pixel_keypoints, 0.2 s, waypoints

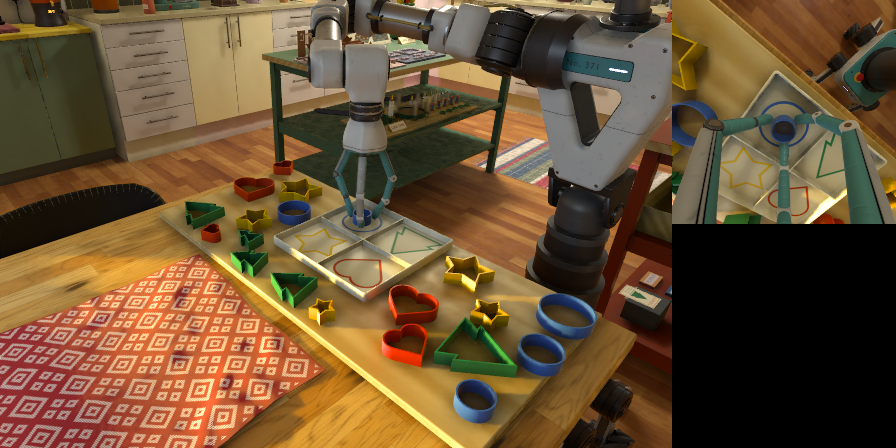R 54 -17 974, 0 87 49, 78 31 -54, 40, tips 0 -25 199, 21 13 200, -25 14 199. Base. Camera 503, 1 -87 -50

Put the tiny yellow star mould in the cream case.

R528389489513467492540481486t500495500i506504500m498501500
